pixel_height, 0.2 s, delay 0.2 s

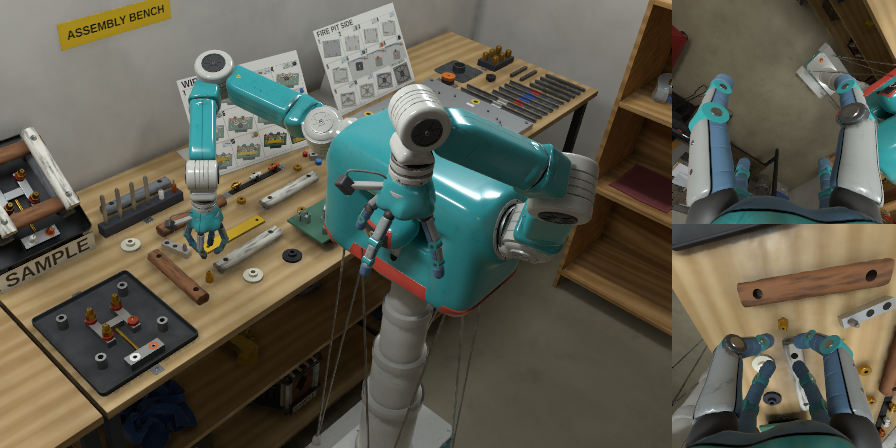R -243 1132 1327, 0 100 1, 16 0 99, 34, tips 0 -24 124, 23 0 123, 0 23 123, -23 0 123. L 133 664 802, 0 100 0, -73 0 69, 126, tips 0 73 123, 73 0 123, 0 -73 123, -73 0 123. Base. Camera 1240, 4 62 79, 100 -6 0

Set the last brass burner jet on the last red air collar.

R207254085500480500498t500501500i500500500m500500500r500500500
